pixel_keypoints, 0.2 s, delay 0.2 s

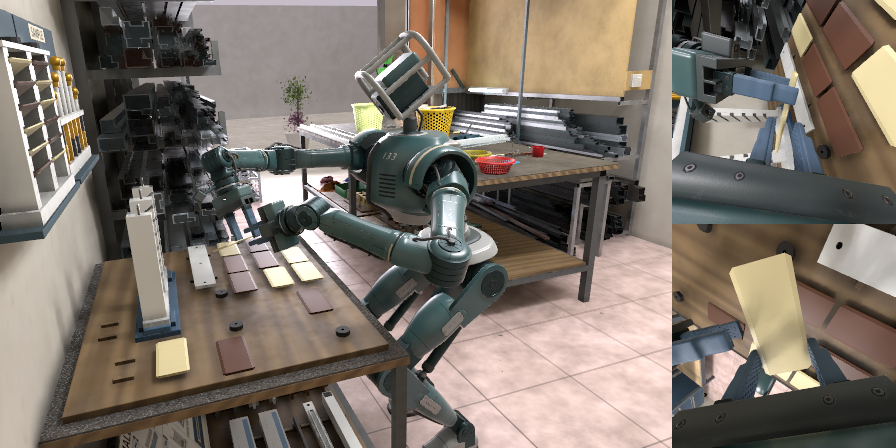R -228 31 1261, 37 93 3, -73 27 63, 57. L -205 29 1196, -75 25 62, 35 93 5, 22. Base. Camera 532, -3 -95 -30

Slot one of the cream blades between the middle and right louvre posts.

R394452500419512503403521497 L443501513414531512408508512 B500500500
